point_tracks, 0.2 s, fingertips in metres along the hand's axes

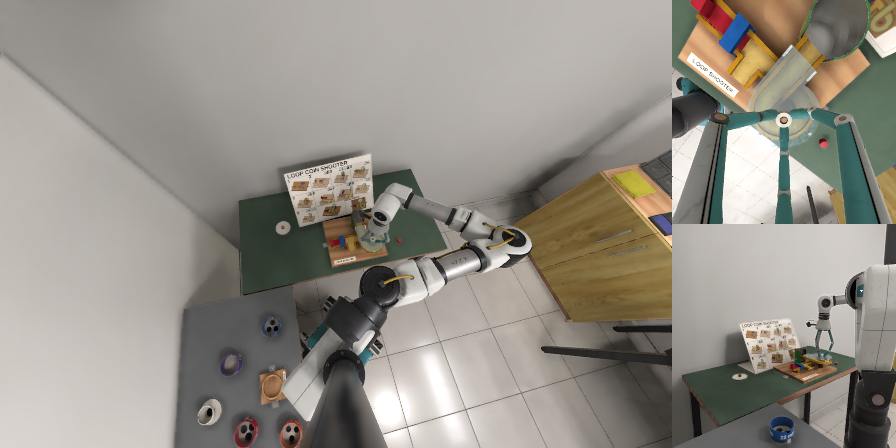R 170 69 1026, 1 42 91, 90 -40 17, 21, tips 0 -17 198, 15 8 199, -14 8 198. Base. Head -48 64. Camera 1049, 0 -43 -90
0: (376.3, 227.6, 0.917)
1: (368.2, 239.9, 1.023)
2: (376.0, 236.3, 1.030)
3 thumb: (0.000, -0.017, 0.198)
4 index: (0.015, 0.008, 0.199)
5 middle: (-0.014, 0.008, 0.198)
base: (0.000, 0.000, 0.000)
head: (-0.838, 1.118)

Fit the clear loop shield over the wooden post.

0: (375.8, 228.4, 0.926)
1: (369.4, 239.7, 1.033)
2: (374.1, 237.5, 1.037)
3 thumb: (0.000, -0.012, 0.197)
4 index: (0.008, 0.005, 0.197)
5 middle: (-0.007, 0.004, 0.196)
head: (-0.836, 1.118)
